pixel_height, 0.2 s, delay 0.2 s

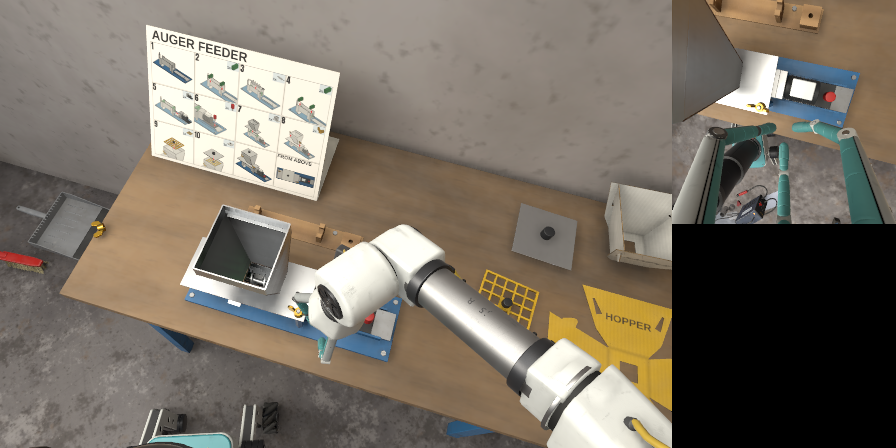R 12 799 206, -11 99 8, 82 13 -55, 28, tips 0 -20 199, 18 10 199, -18 10 199. Base. Camera 933, 4 89 46, 100 -4 0

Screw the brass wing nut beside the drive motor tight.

R313321134500477507499t500500500i500500500m501500500
